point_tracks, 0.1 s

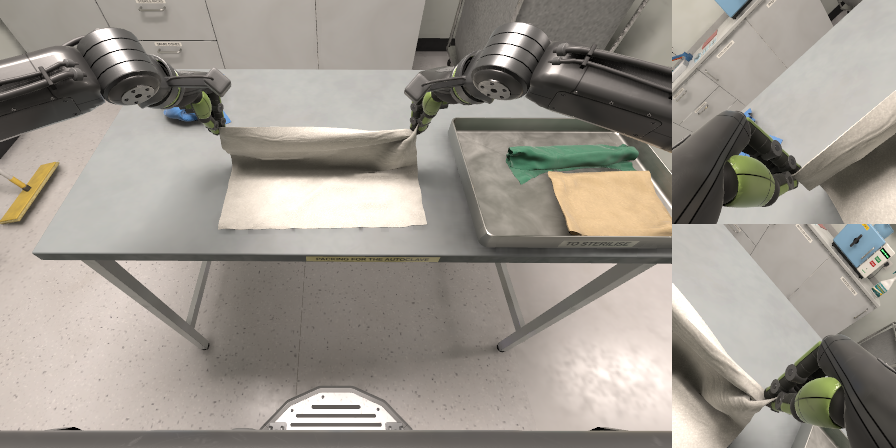R 156 -181 593, 0 46 89, -29 -85 44, 0, tips 15 46 125, 27 50 126, 5 50 127, -10 43 56, -22 42 51. L -220 -178 595, 1 47 88, -10 88 -47, 0, tips 15 -44 125, 24 -50 126, 6 -47 125, -10 -43 56, -22 -42 51. Base. Head 0 55. Camera 1325, 0 -57 -82
0: (439.0, 64.9, 0.486)
1: (422.7, 127.6, 0.589)
2: (418.3, 119.7, 0.597)
3: (0.015, 0.046, 0.125)
4: (0.027, 0.050, 0.126)
5: (0.005, 0.050, 0.127)
6: (-0.010, 0.043, 0.056)
7: (-0.022, 0.042, 0.051)
10: (187.8, 67.0, 0.489)
11: (212.9, 129.8, 0.590)
12: (216.0, 121.7, 0.599)
13: (0.015, -0.044, 0.125)
14: (0.024, -0.050, 0.126)
15: (0.006, -0.047, 0.125)
16: (-0.010, -0.043, 0.056)
17: (-0.022, -0.042, 0.051)
base: (0.000, 0.000, 0.000)
head: (0.000, 0.960)

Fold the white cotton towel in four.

0: (441.1, 78.4, 0.480)
1: (424.6, 137.5, 0.584)
2: (419.2, 129.5, 0.592)
3: (0.018, 0.076, 0.110)
4: (0.019, 0.034, 0.118)
5: (0.005, 0.035, 0.117)
7: (-0.021, 0.042, 0.051)
10: (186.0, 80.8, 0.481)
11: (211.9, 140.1, 0.584)
12: (215.1, 131.5, 0.593)
13: (0.018, -0.072, 0.110)
14: (0.019, -0.035, 0.119)
15: (0.004, -0.034, 0.117)
16: (-0.011, -0.043, 0.056)
head: (0.000, 0.959)
